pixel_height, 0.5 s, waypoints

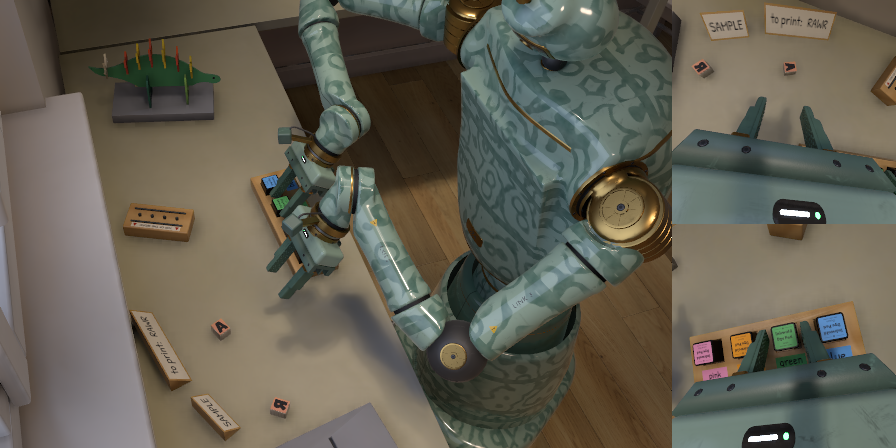R -35 1100 976, -53 81 -24, -40 1 92, 45. L -27 1033 744, -53 81 -24, -40 1 92, 49. Base. Camera 1147, 5 76 64, 100 -6 0

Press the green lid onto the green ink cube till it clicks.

R281193063500500500504 L280278114 B500500500
